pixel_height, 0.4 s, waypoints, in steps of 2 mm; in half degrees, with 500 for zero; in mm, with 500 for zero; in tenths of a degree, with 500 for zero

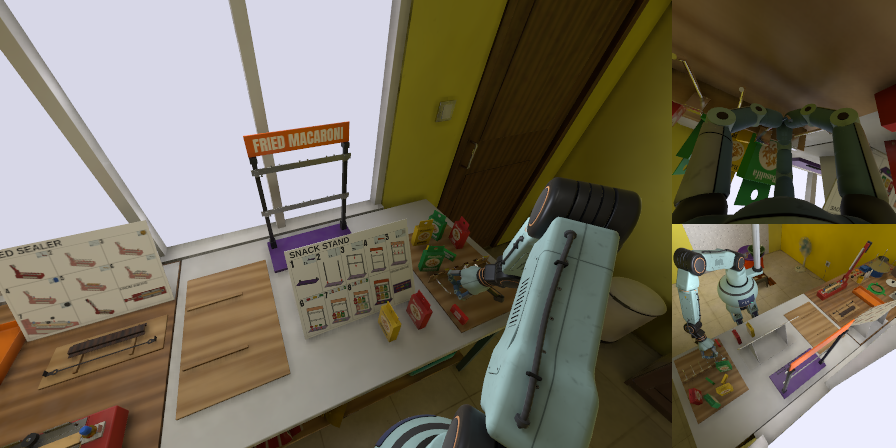R 439 761 531, -18 88 44, -93 0 -36, 2, tips 0 -10 132, 8 5 132, -6 4 132. Base. Camera 1578, 0 66 75, 100 0 0

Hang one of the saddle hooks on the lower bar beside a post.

R456280421498500499498t500505497i494496496m504495496 B500500500
